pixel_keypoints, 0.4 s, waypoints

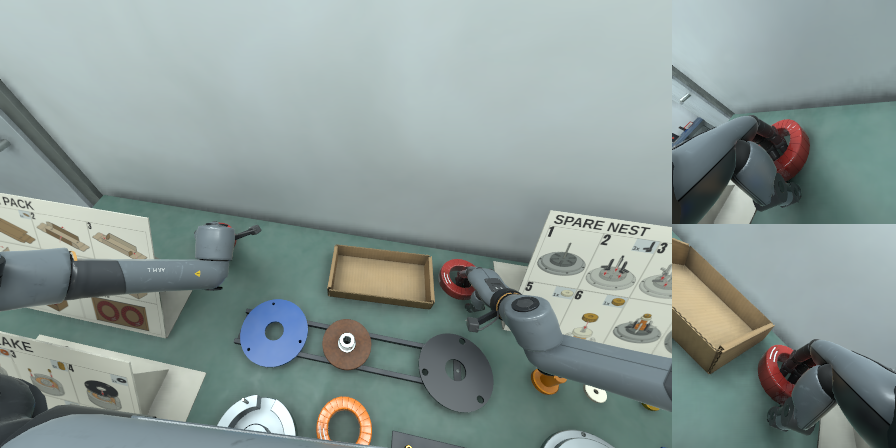R 323 175 747, 0 49 87, -3 -87 49, 42, tips 16 18 123, 26 76 125, 6 76 124, -13 40 67. L -311 69 830, -5 57 82, 63 66 -42, 42, tips 17 -17 124, 26 -76 124, 6 -76 124, -13 -40 67. Base. Head 6 52. Camera 718, 0 -61 -79

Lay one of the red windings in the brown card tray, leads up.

R649579501630619504625588498t500505500i499495500m500495500r500500500 L375499500391545503383526498t500494500i500504500m500505500r500501500 B500500500 E499499
